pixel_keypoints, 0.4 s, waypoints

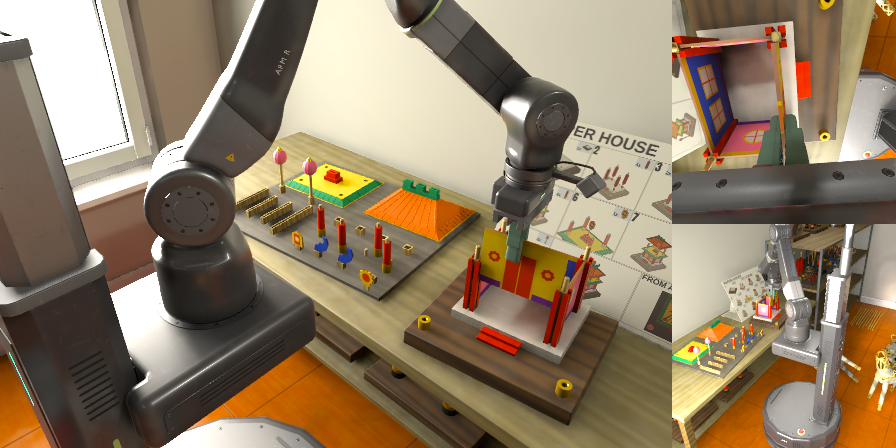R 277 43 815, 3 86 51, -63 41 -66, 3. Base. Camera 651, -2 -86 -52

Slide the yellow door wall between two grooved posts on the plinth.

R685474527675568524671576528 B500501500
